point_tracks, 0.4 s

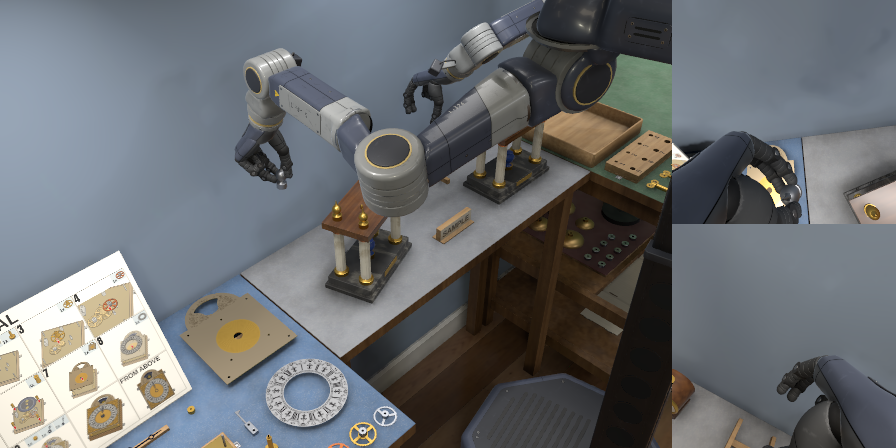R 201 -256 1610, -7 80 60, -65 -49 58, 55, tips 15 12 125, 24 82 126, 6 82 125, -10 40 66, -21 39 59. L -105 -95 1284, 42 71 57, 84 -6 -55, 14, tips 15 -31 124, 24 -60 125, 7 -60 125, -10 -43 56, -22 -41 51. Base. Camera 1889, -7 -77 -63
0: (429.2, 64.6, 1.538)
1: (433.2, 119.4, 1.588)
2: (409.9, 106.4, 1.632)
3: (0.015, 0.012, 0.125)
4: (0.024, 0.082, 0.126)
5: (0.006, 0.082, 0.125)
6: (-0.010, 0.040, 0.066)
7: (-0.021, 0.039, 0.059)
10: (246.3, 120.7, 1.216)
11: (285.8, 170.8, 1.275)
12: (271.1, 172.8, 1.293)
13: (0.015, -0.031, 0.124)
14: (0.024, -0.060, 0.125)
15: (0.007, -0.060, 0.125)
16: (-0.010, -0.043, 0.056)
17: (-0.022, -0.041, 0.051)
base: (0.000, 0.000, 0.000)

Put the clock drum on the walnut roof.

0: (401.5, 92.5, 1.530)
1: (403.2, 147.2, 1.579)
2: (381.0, 132.5, 1.622)
3: (0.015, 0.011, 0.125)
4: (0.024, 0.082, 0.125)
10: (246.1, 120.9, 1.216)
11: (282.7, 171.4, 1.279)
12: (274.0, 172.6, 1.290)
13: (0.018, -0.048, 0.118)
14: (0.022, -0.051, 0.122)
15: (0.006, -0.054, 0.123)
17: (-0.021, -0.041, 0.051)
